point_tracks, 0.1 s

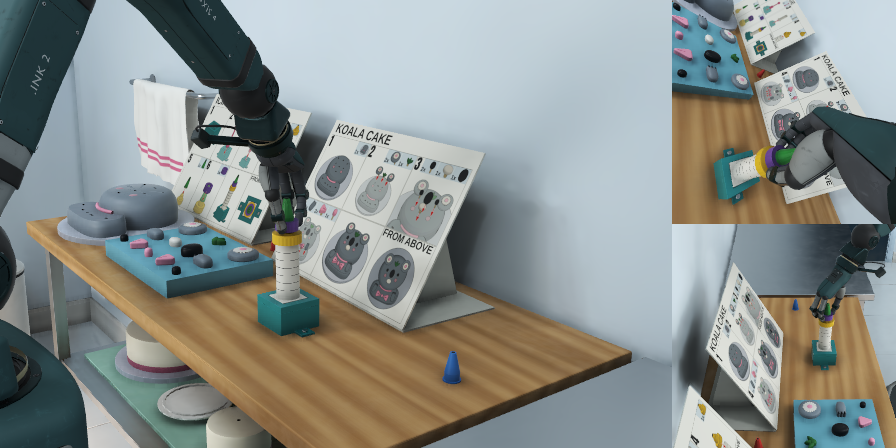R -75 -5 1210, 9 97 24, 32 -25 92, 28, tips 14 24 124, 21 68 125, 4 66 125. Base. Camera 1285, 1 -96 -27
0: (277.0, 140.8, 1.182)
1: (279.4, 223.4, 1.189)
2: (291.2, 215.6, 1.232)
3: (0.014, 0.024, 0.124)
4: (0.021, 0.068, 0.125)
5: (0.004, 0.066, 0.125)
base: (0.000, 0.000, 0.000)

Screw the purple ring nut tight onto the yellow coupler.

0: (288.7, 141.3, 1.177)
1: (280.4, 222.0, 1.197)
2: (292.6, 217.2, 1.224)
3: (0.016, 0.034, 0.122)
4: (0.021, 0.061, 0.123)
5: (0.004, 0.063, 0.124)
